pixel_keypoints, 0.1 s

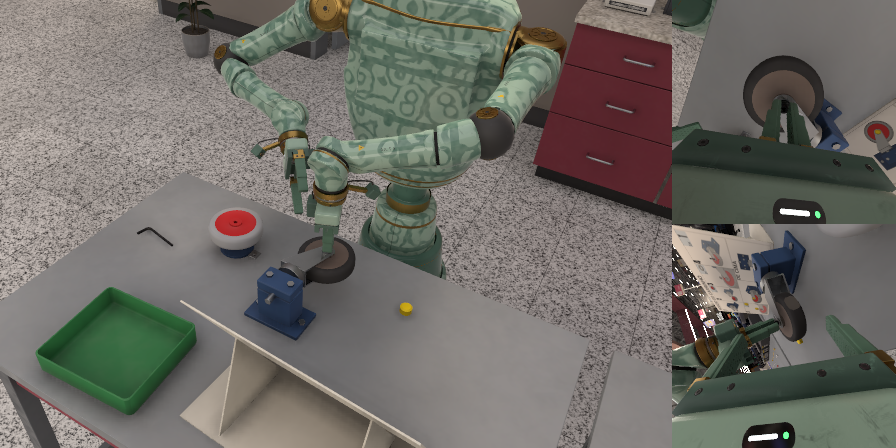R -79 -58 1339, 14 92 -35, -14 37 92, 110. L -16 41 1265, -4 77 63, -11 63 -77, 10. Base. Camera 966, 6 -77 -64

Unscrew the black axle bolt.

R458389500 L492459500491532504488523497 B500500500
